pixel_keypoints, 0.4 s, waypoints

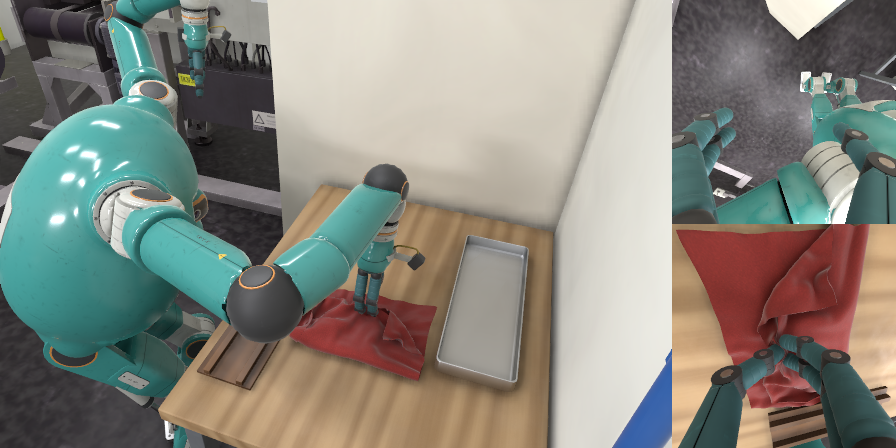R 60 148 908, -8 89 44, -34 39 -85, 0, tips 0 -8 146, 12 3 147, -12 5 147. L -349 -359 1271, -10 81 57, 25 58 -78, 106, tips 0 62 145, 12 -61 146, -12 -61 146. Base. Camera 1583, 1 -80 -60

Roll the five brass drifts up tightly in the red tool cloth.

R541539523533623516529633510t500526485i500481490m500480489 L360215500364303497362275502t500501500i500501500m500499501 B500500500
